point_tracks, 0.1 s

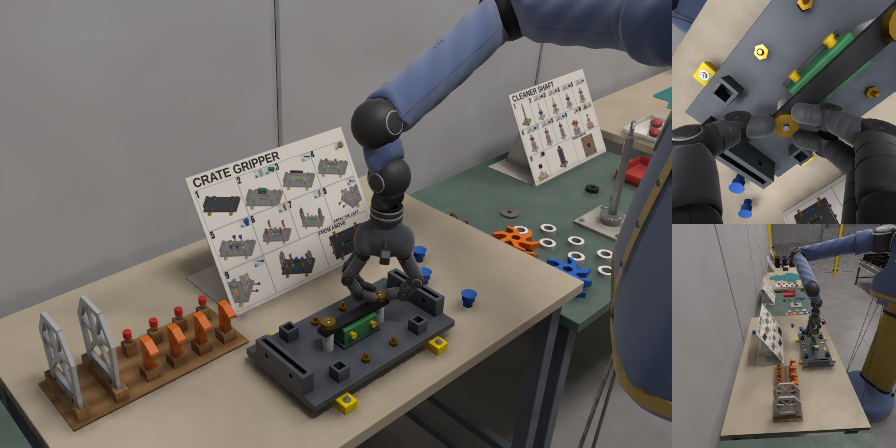R 86 143 1405, -3 86 51, -99 -8 9, 16, tips 0 -20 158, 15 16 160, -15 20 160. Base. Camera 919, 1 -86 -50
0: (383.2, 244.5, 1.344)
1: (388.6, 297.6, 1.404)
2: (370.3, 295.9, 1.407)
3: (0.000, -0.020, 0.158)
4: (0.015, 0.016, 0.160)
5: (-0.015, 0.020, 0.160)
base: (0.000, 0.000, 0.000)

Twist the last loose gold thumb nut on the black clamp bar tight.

0: (382.2, 244.2, 1.346)
1: (384.3, 297.3, 1.404)
2: (374.0, 295.7, 1.408)
3: (0.000, -0.005, 0.150)
4: (0.015, 0.006, 0.154)
5: (-0.015, 0.005, 0.153)
